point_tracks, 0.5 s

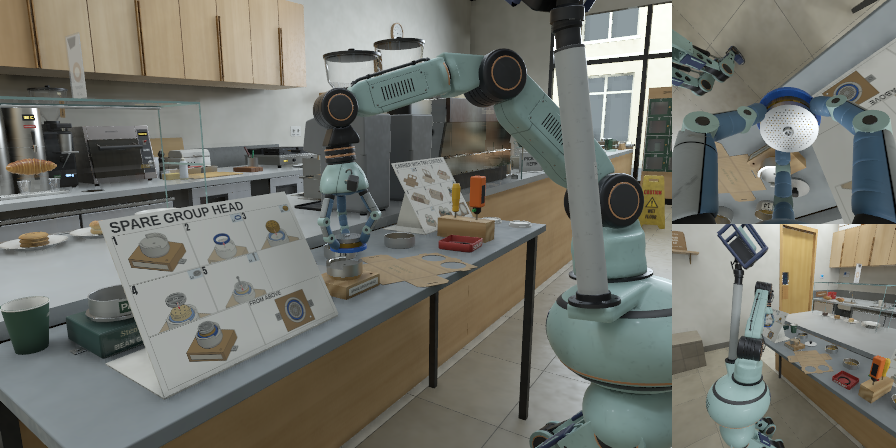R 27 28 966, 12 98 16, -94 5 35, 54, tips 0 -28 144, 34 18 147, -34 18 147. Base. Camera 400, -3 -98 -19
0: (341.9, 176.8, 0.947)
1: (366.7, 236.1, 0.953)
2: (331.4, 237.8, 0.979)
3: (0.000, -0.028, 0.144)
4: (0.034, 0.018, 0.147)
5: (-0.034, 0.018, 0.147)
base: (0.000, 0.000, 0.000)

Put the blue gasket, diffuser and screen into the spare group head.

0: (342.5, 175.4, 0.948)
1: (363.6, 234.9, 0.956)
2: (335.2, 236.2, 0.977)
3: (0.000, -0.012, 0.138)
4: (0.003, 0.002, 0.133)
5: (-0.003, 0.002, 0.133)
base: (0.001, -0.007, 0.000)
